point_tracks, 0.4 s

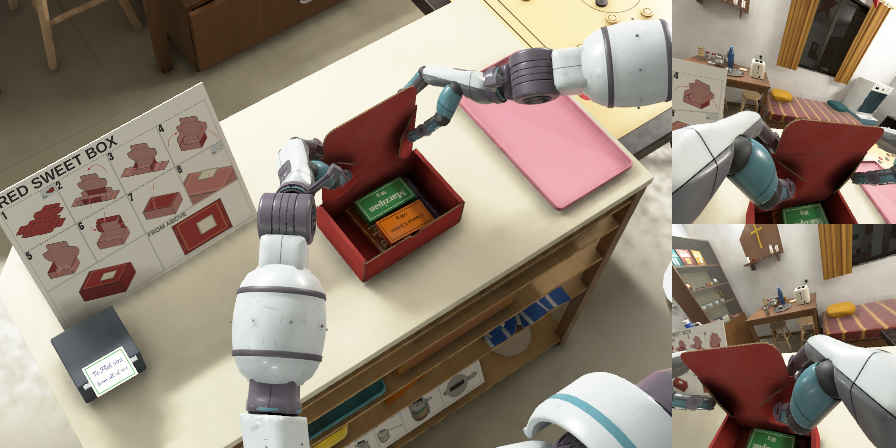R 131 -182 1788, -61 70 37, -54 -71 45, 19, tips 20 35 152, 30 73 153, 5 75 154. L -1 -104 1740, 60 -1 80, 59 68 -43, 19, tips 20 -33 153, 31 -72 155, 7 -73 154. Base. Camera 1627, 1 -51 -86
0: (449.0, 74.3, 1.744)
1: (412.2, 130.8, 1.780)
2: (400.1, 116.7, 1.797)
3: (0.020, 0.035, 0.152)
4: (0.030, 0.073, 0.153)
5: (0.005, 0.075, 0.154)
10: (291.8, 161.7, 1.644)
11: (340.7, 171.7, 1.731)
12: (327.8, 157.4, 1.748)
13: (0.020, -0.033, 0.153)
14: (0.031, -0.072, 0.155)
15: (0.007, -0.073, 0.154)
base: (0.000, 0.000, 0.000)

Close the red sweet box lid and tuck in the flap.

0: (448.8, 74.3, 1.744)
1: (418.7, 138.4, 1.770)
2: (393.6, 109.3, 1.807)
3: (0.022, 0.010, 0.152)
4: (0.030, 0.092, 0.155)
5: (0.005, 0.092, 0.155)
10: (291.8, 161.6, 1.644)
11: (347.8, 179.1, 1.723)
12: (321.3, 149.8, 1.757)
13: (0.022, -0.011, 0.152)
14: (0.030, -0.093, 0.154)
15: (0.005, -0.092, 0.154)
